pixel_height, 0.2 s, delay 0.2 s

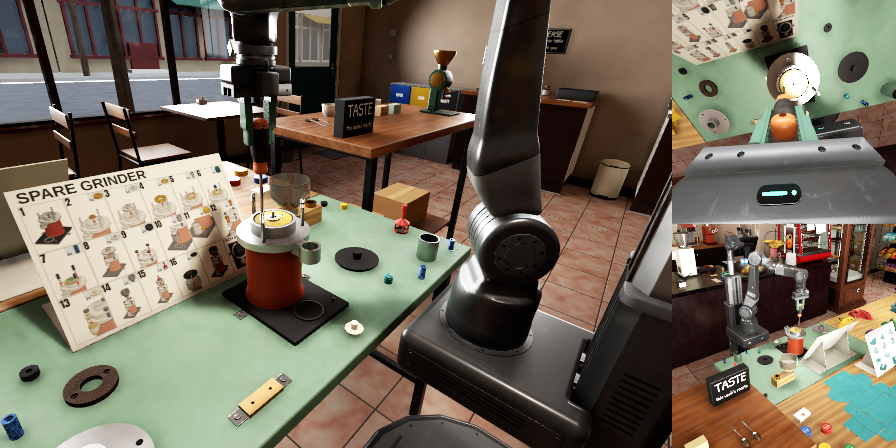R -132 152 667, 0 100 0, 76 0 65, 31. Base. Camera 515, 2 43 90, 100 -5 0

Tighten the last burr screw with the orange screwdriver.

R259137362500606500491 B500500500
